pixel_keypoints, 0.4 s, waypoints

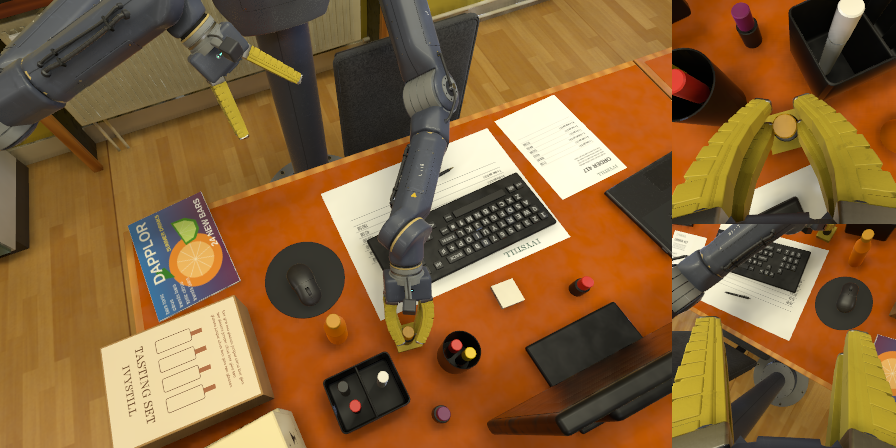R -119 -212 761, 60 57 57, -69 72 1, 110. L 155 241 882, 10 93 35, -100 9 3, 21. Camera 1754, -7 -45 -89

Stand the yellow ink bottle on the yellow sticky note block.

R386249500 L569593501557669501586666500
